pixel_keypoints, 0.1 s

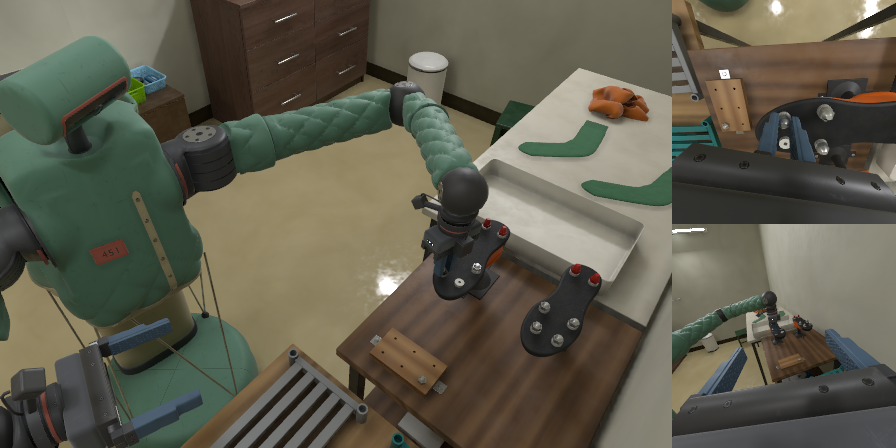R -196 168 574, 85 -31 43, 52 53 -66, 110. L 226 91 994, -1 72 70, 84 -37 39, 16. Camera 928, 1 -72 -70

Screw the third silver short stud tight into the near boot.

R232773500325650500356766500 L616503500613554505599572494
